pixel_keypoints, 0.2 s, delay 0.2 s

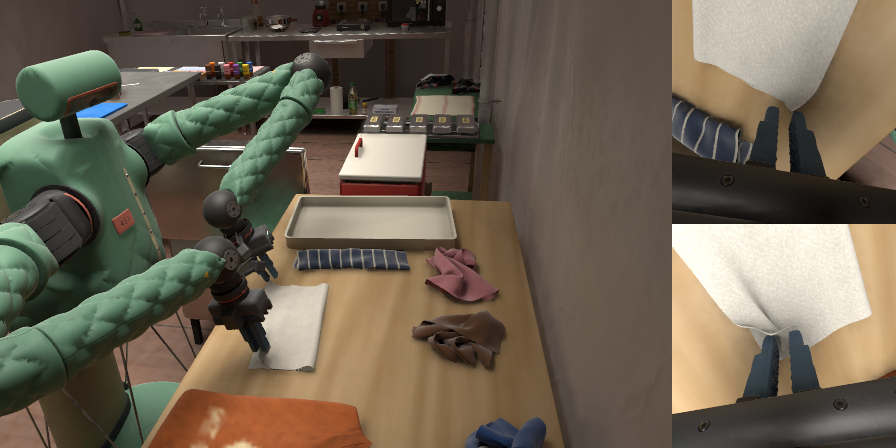R -154 241 1093, 33 84 43, 90 -14 -42, 12. L -162 123 1329, 45 74 49, -89 40 21, 12. Base. Camera 746, -4 -89 -46

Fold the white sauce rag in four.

R404585474413658481430663471 L417479504430543501445534501 B500500500
